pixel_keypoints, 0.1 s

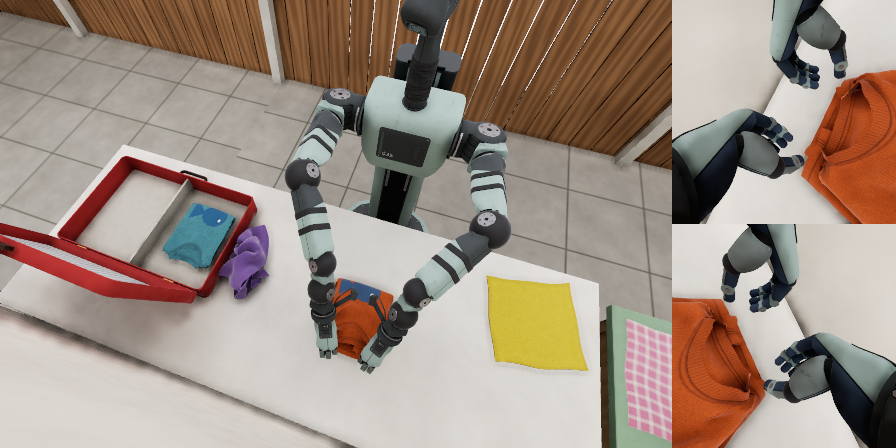R -14 333 985, 1 49 87, 8 87 -49, 22, tips 13 22 105, 18 56 105, 3 56 105, -10 57 102. L 90 361 968, 0 48 88, 64 -67 37, 22, tips 13 -22 105, 18 -57 105, 4 -57 105, -10 -57 102. Base. Camera 1082, 0 -48 -87

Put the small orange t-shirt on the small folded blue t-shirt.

R493653488494659488494677492t500500500m500500500r500500500 L539675487539677491529699487t500500500m500500500r500500500 B500500500
